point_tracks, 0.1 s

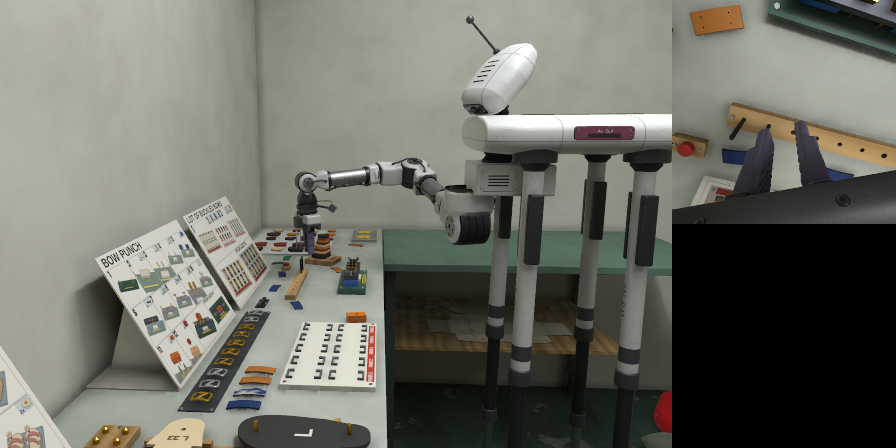R -88 84 1808, 4 98 19, 41 16 -90, 22. Base. Camera 516, -1 -98 -18
0: (306.6, 212.6, 1.785)
1: (306.0, 247.1, 1.827)
2: (310.7, 249.6, 1.790)
base: (0.000, 0.000, 0.000)

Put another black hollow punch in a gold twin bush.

0: (300.4, 214.2, 1.800)
1: (302.2, 248.3, 1.842)
2: (302.1, 251.2, 1.801)
